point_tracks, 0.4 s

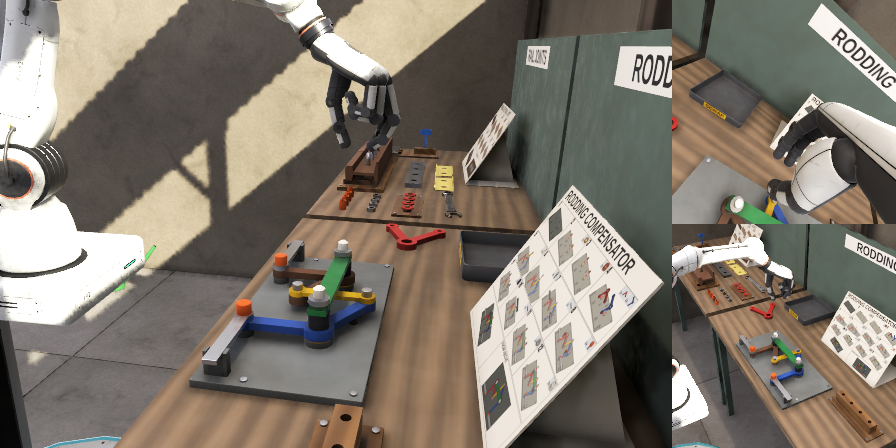R 44 -161 1050, -3 95 31, 98 8 -17, 31, tips 21 40 177, 34 93 178, 9 93 178, -14 57 94, -30 56 84. Base. Camera 1341, 2 -95 -31
0: (360.9, 72.7, 1.013)
1: (345.1, 137.4, 1.055)
2: (371.8, 138.9, 1.046)
3: (0.021, 0.040, 0.177)
4: (0.034, 0.093, 0.178)
5: (0.009, 0.093, 0.178)
6: (-0.014, 0.057, 0.094)
7: (-0.030, 0.056, 0.084)
base: (0.000, 0.000, 0.000)

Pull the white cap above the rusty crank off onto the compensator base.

0: (360.1, 97.6, 1.027)
1: (344.4, 160.5, 1.068)
2: (371.0, 162.2, 1.060)
7: (-0.030, 0.056, 0.085)
